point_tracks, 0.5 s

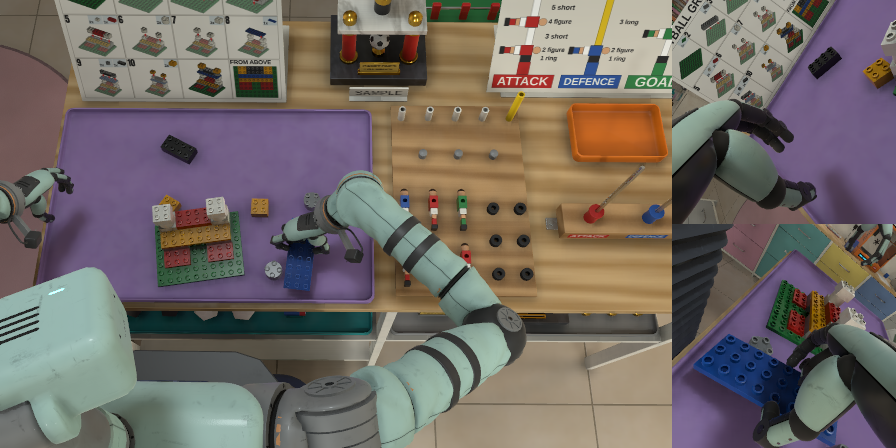R -63 49 1150, -2 50 86, -99 -11 4, 26, tips 13 13 91, 13 67 92, 5 37 54. L -484 -37 1106, 0 35 94, -30 89 -33, 43, tips 12 -11 104, 20 -67 105, 5 -67 105. Base. Camera 1949, 0 -35 -94
0: (298.5, 216.3, 1.046)
1: (313.1, 251.7, 1.149)
2: (287.6, 248.9, 1.151)
3: (0.013, 0.013, 0.091)
4: (0.013, 0.067, 0.092)
5: (0.005, 0.037, 0.054)
10: (25.1, 172.6, 0.993)
11: (48.2, 217.9, 1.095)
12: (64.5, 185.7, 1.116)
13: (0.012, -0.011, 0.104)
14: (0.020, -0.067, 0.105)
15: (0.005, -0.067, 0.105)
base: (0.000, 0.000, 0.000)

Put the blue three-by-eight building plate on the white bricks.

0: (271.8, 197.8, 1.020)
1: (277.8, 239.3, 1.120)
2: (262.2, 231.7, 1.124)
3: (0.013, 0.017, 0.090)
4: (0.014, 0.061, 0.091)
5: (0.005, 0.038, 0.053)
10: (25.0, 172.5, 0.993)
11: (48.1, 217.9, 1.095)
12: (64.5, 185.5, 1.116)
13: (0.013, -0.011, 0.104)
14: (0.019, -0.068, 0.105)
